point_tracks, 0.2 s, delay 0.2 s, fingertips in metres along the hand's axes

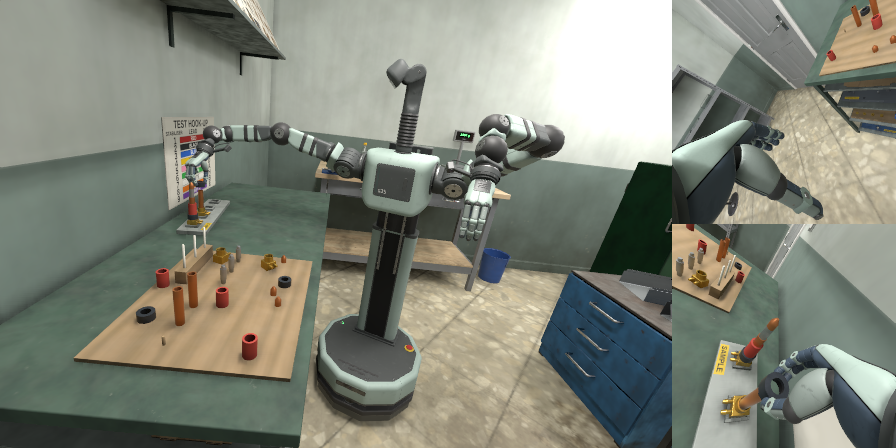R -523 -160 1151, 3 97 26, -50 24 -83, 29, tips 13 17 104, 20 59 105, 5 58 105, -8 36 47. L 305 10 707, -11 93 34, 41 -27 87, 81, tips 13 10 103, 18 -89 104, 3 -89 105, -11 -90 102. Base. Camera 455, 11 -93 -34
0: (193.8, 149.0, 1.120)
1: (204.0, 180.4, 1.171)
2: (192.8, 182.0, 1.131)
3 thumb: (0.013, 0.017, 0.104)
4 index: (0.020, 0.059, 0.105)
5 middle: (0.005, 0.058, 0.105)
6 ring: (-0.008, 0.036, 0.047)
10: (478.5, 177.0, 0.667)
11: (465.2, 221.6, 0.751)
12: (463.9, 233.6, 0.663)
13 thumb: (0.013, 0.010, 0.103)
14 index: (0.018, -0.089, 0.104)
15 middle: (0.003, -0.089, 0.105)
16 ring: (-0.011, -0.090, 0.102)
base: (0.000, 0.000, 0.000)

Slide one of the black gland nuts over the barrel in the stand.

0: (193.9, 150.5, 1.121)
1: (202.5, 182.1, 1.166)
2: (194.6, 183.2, 1.138)
3 thumb: (0.014, 0.032, 0.101)
4 index: (0.020, 0.051, 0.103)
5 middle: (0.005, 0.052, 0.103)
10: (478.6, 176.9, 0.667)
11: (465.2, 221.5, 0.752)
12: (463.9, 233.5, 0.664)
